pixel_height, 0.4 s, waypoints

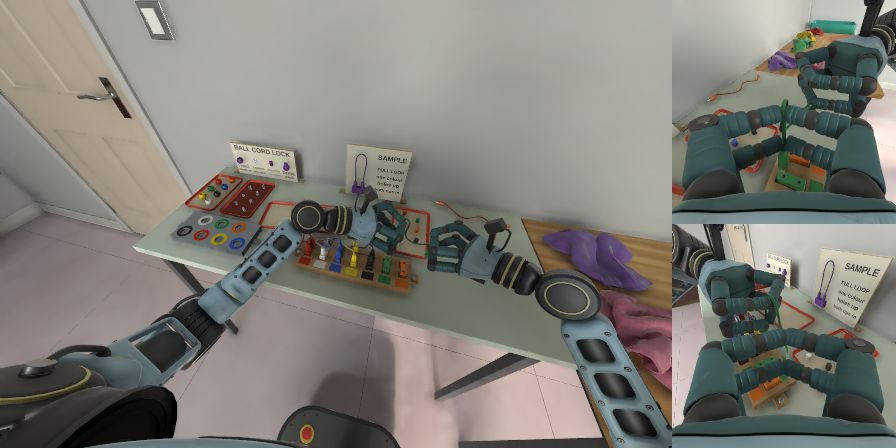R 197 365 318, -66 24 71, 73 0 68, 0, tips 19 -3 109, 19 6 111, -19 5 110, -19 -6 110. L 155 365 346, 97 25 7, 7 0 -100, 0, tips 19 5 109, 19 -8 109, -19 -8 110, -19 8 110. Base. Camera 512, 0 71 70, 100 0 0

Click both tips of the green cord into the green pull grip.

R427237149500500500500t500514486i500478477m500480479r500520478 L404228148500500500501t500493495i500511492m500512490r500488490 B501500500
